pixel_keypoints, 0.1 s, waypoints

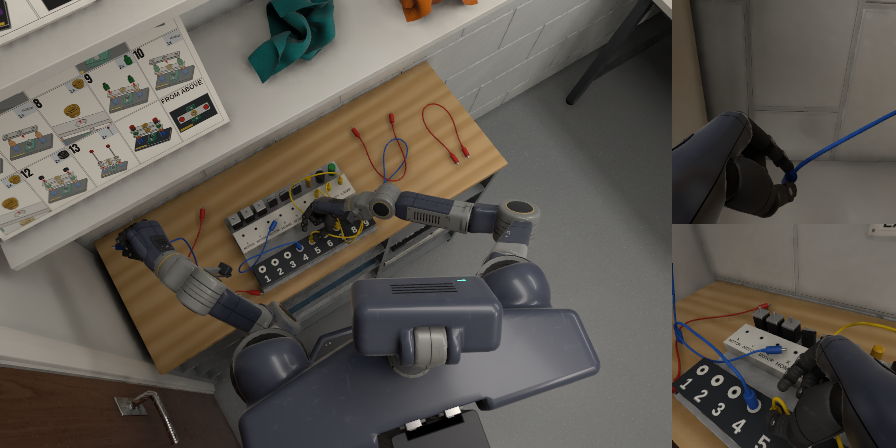R -66 21 1430, -45 70 56, -73 -65 21, 12, tips 15 27 124, 15 65 125, 7 43 74, -10 40 66, -22 39 59. L -419 44 1105, -80 18 57, 19 98 -3, 2, tips 10 -34 124, 16 -57 126, 7 -45 64, -10 -43 56, -22 -42 51. Base. Camera 1444, 1 -32 -95

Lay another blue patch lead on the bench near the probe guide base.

R489468498472521499466513498t500501500i500500500m500500500r500500499l500501499 L330516500294536500293525500t503490497i501510497m500501500r500500500l500501500 B500500500
